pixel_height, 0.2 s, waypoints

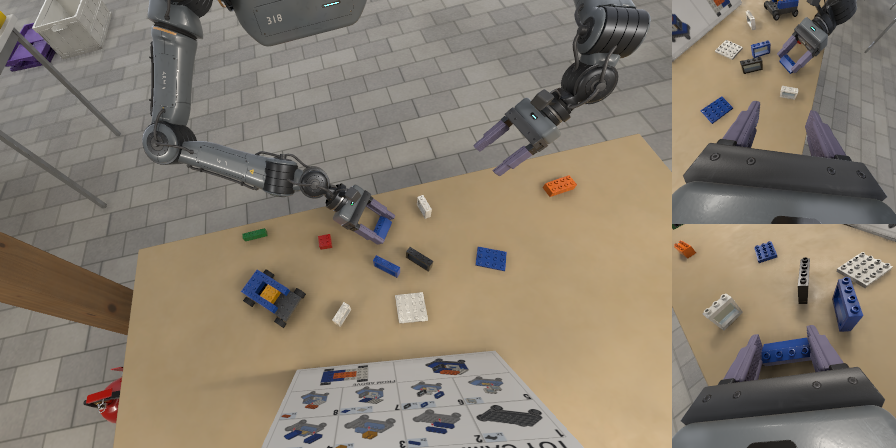R 1 761 393, 74 57 -35, -43 0 -90, 62. L 242 622 474, -74 62 -27, -34 0 94, 65. Camera 785, -14 87 47, 99 15 0

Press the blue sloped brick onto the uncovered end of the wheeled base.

R382227024500501500490 L469166142500498500500
